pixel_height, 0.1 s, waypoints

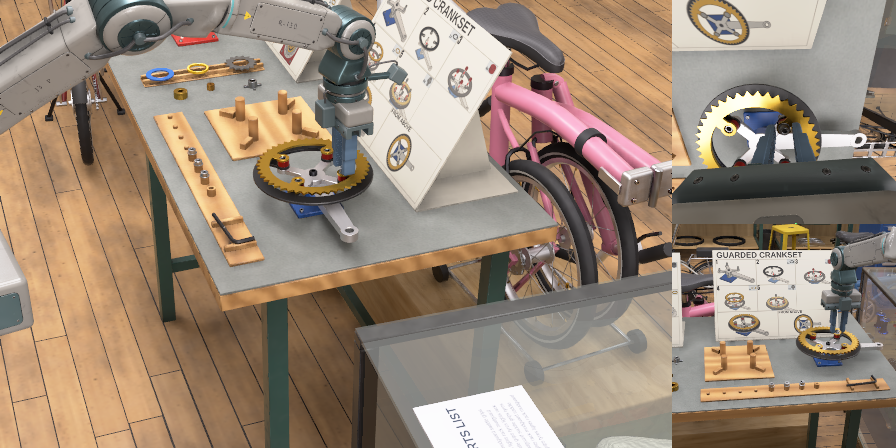R 24 894 1566, 0 100 0, 42 0 -91, 22. Base. Camera 985, 1 54 84, 100 -1 0

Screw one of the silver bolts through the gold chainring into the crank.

R343162091500500500483 B500500500
